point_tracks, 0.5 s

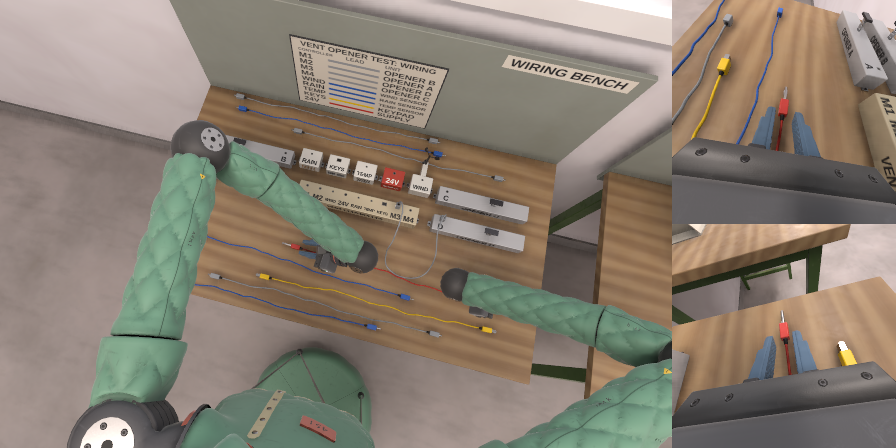R 486 237 1210, 79 37 49, -26 93 -27, 25. L -92 73 1259, -78 -8 62, 30 -92 27, 25. Base. Camera 1265, 0 -28 -96
0: (477.1, 293.1, 1.152)
1: (504.3, 297.4, 1.217)
2: (501.9, 312.6, 1.204)
10: (335.6, 252.0, 1.185)
11: (306.9, 240.3, 1.265)
12: (302.1, 254.1, 1.253)
base: (0.000, 0.000, 0.000)

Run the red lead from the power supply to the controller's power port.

0: (483.6, 296.8, 1.165)
1: (510.1, 300.5, 1.230)
2: (507.9, 315.6, 1.218)
10: (327.8, 251.2, 1.203)
11: (300.1, 239.4, 1.283)
12: (295.2, 253.0, 1.271)
